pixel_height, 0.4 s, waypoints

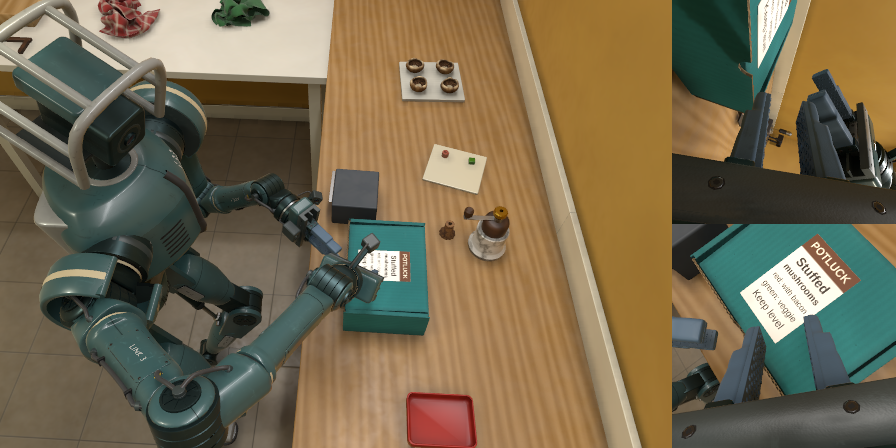R 65 896 535, 32 74 59, 88 0 -48, 32. L 4 929 601, 71 16 -69, 16 -99 -6, 22. Base. Camera 1054, 1 81 59, 100 -1 0

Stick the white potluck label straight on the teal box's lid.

R360302179502517500528 L341219162530506491525 B500500500
